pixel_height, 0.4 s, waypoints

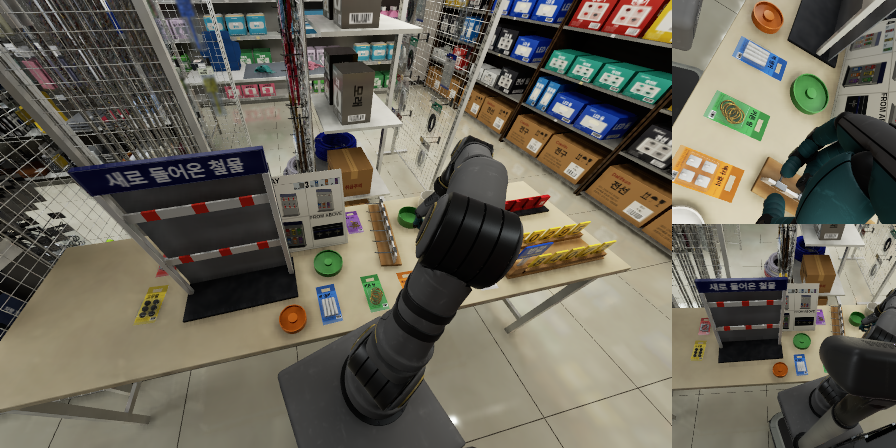R 263 474 426, 41 91 -10, -90 42 15, 9, tips 14 24 90, 15 55 92, 5 37 63. Base. Camera 764, 0 73 68, 100 0 0

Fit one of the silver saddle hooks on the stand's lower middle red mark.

R410236211485457484501t500500500i500500500m500500500 B500500500
